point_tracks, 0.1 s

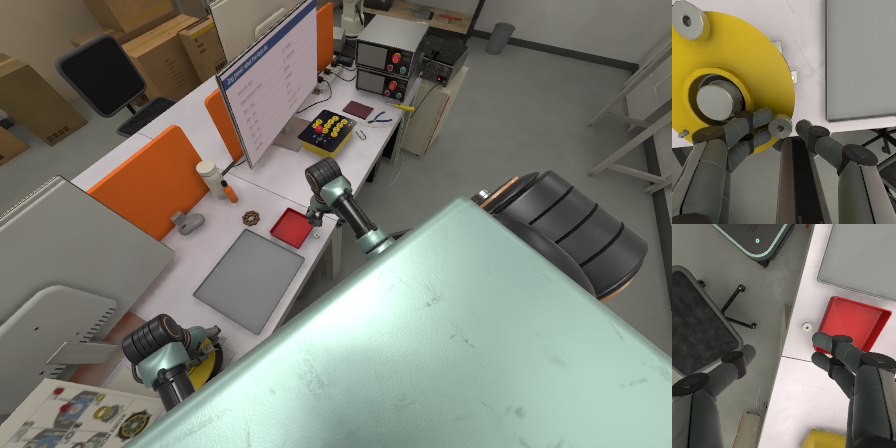R -31 -5 795, 0 49 87, -98 -17 10, 58, tips 0 -38 145, 12 37 146, -12 37 147. L -356 342 664, -2 51 86, 61 -67 42, 24, tips 0 21 146, 12 -20 147, -12 -20 146. Base. Camera 886, 0 -49 -87
0: (324.3, 200.8, 0.690)
1: (337.3, 223.5, 0.791)
2: (314.4, 219.5, 0.798)
3: (0.000, -0.038, 0.145)
4: (0.012, 0.037, 0.146)
5: (-0.012, 0.037, 0.147)
10: (183.6, 343.0, 0.561)
11: (212.8, 339.7, 0.673)
12: (199.7, 353.7, 0.655)
13: (0.000, 0.021, 0.146)
14: (0.012, -0.020, 0.147)
15: (-0.012, -0.020, 0.146)
base: (0.000, 0.000, 0.000)

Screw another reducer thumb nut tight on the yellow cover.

0: (324.3, 200.8, 0.690)
1: (337.4, 223.5, 0.791)
2: (314.3, 219.5, 0.798)
4: (0.012, 0.037, 0.147)
10: (182.5, 342.2, 0.561)
11: (209.4, 338.0, 0.675)
12: (202.3, 354.9, 0.653)
13: (0.000, 0.020, 0.146)
14: (0.012, -0.019, 0.147)
15: (-0.012, -0.019, 0.146)
